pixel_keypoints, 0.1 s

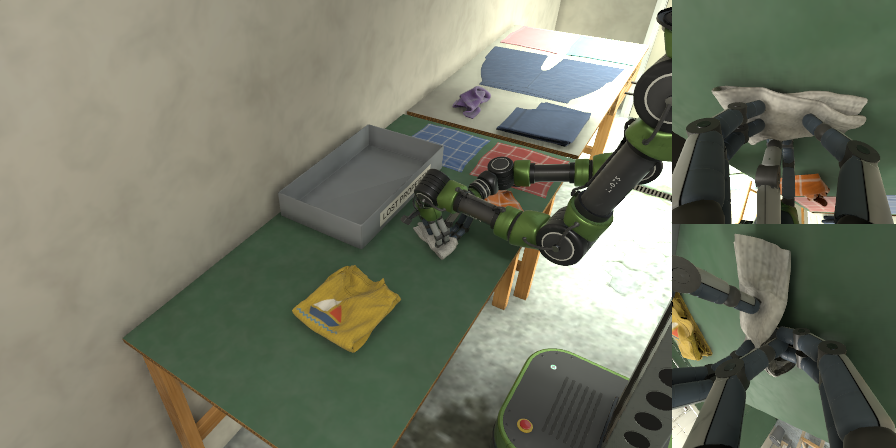R 331 36 1520, -43 85 29, 72 13 68, 0, tips 0 -4 144, 12 0 146, -12 2 145. L 288 35 1506, 31 73 61, -36 -51 78, 41, tips 0 29 145, 12 -28 146, -12 -29 147. Base. Camera 1004, -4 -78 -62

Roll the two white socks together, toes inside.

R632465501609517501613518501t500508496i500493497m500496498 L589473503593512501602527506t500500500i500500501m500501499 B500500500
